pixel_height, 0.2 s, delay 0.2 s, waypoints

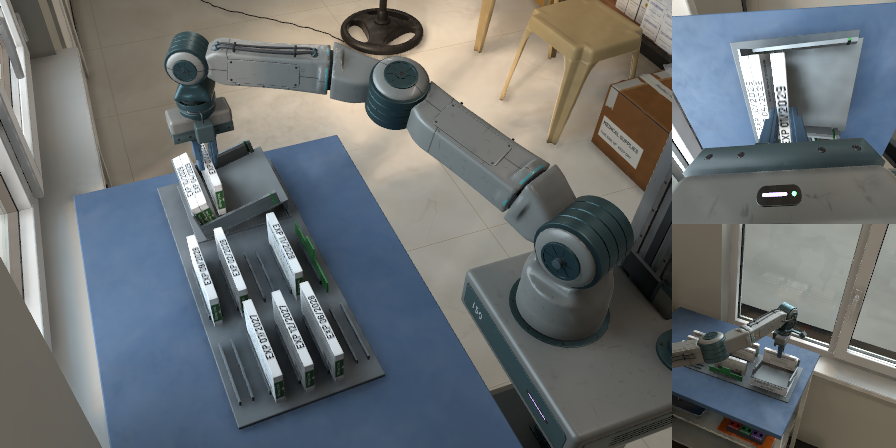R -248 844 995, 0 100 0, 92 0 38, 15. Base. Camera 976, 0 71 70, 100 0 0

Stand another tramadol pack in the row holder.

R208172103500500500496 B500500499
